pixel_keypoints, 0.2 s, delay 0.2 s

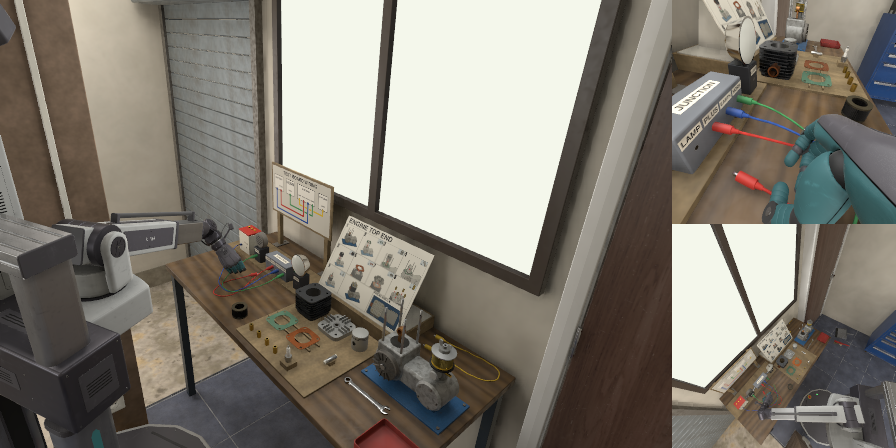R -393 193 1806, 36 68 64, 54 41 -74, 6, tips 17 30 104, 18 65 105, 6 36 87, -9 31 78, -19 32 70. Base. Camera 1729, 4 -91 -40

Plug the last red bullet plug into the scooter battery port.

R399541517413568510415570514t500500500i500500500m500500500r500500499l500500501 B500500500
